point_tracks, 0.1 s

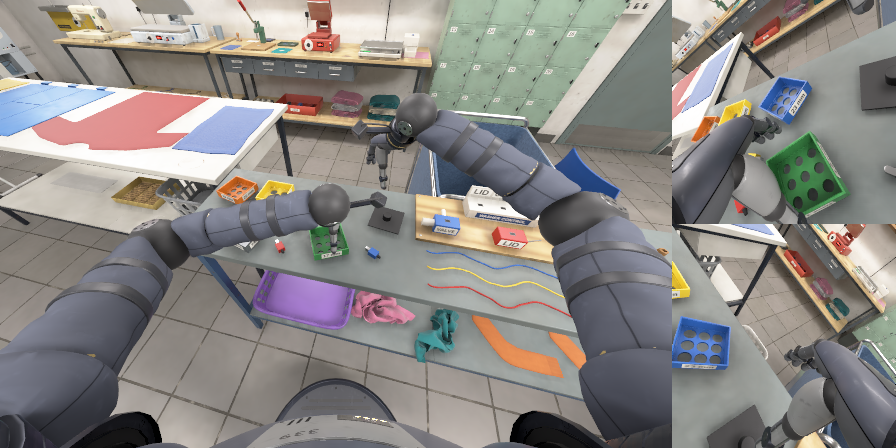R 114 -146 627, 1 66 75, -19 -73 65, 96, tips 15 -12 123, 21 106 124, 4 106 125, -13 107 122, -28 104 102. L -20 17 603, 0 66 75, 22 73 -65, 96, tips 15 17 121, 21 -111 122, 4 -112 123, -13 -112 119, -28 -109 99. Camera 1387, 0 -66 -75
0: (382.4, 129.0, 0.537)
1: (382.6, 183.7, 0.589)
2: (369.8, 159.6, 0.665)
3: (0.015, -0.012, 0.123)
4: (0.021, 0.106, 0.124)
5: (0.004, 0.106, 0.125)
6: (-0.013, 0.107, 0.122)
7: (-0.028, 0.104, 0.102)
10: (326.0, 195.8, 0.513)
11: (332.1, 246.6, 0.566)
12: (323.3, 214.3, 0.641)
13: (0.015, 0.017, 0.121)
14: (0.021, -0.111, 0.122)
15: (0.004, -0.112, 0.123)
16: (-0.013, -0.112, 0.119)
17: (-0.028, -0.109, 0.099)

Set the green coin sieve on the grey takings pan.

0: (382.5, 129.0, 0.537)
1: (382.7, 183.8, 0.589)
2: (369.9, 159.6, 0.665)
10: (326.2, 197.3, 0.517)
11: (332.3, 247.6, 0.569)
12: (323.6, 215.3, 0.644)
13: (0.015, 0.016, 0.121)
14: (0.021, -0.110, 0.122)
17: (-0.028, -0.110, 0.099)
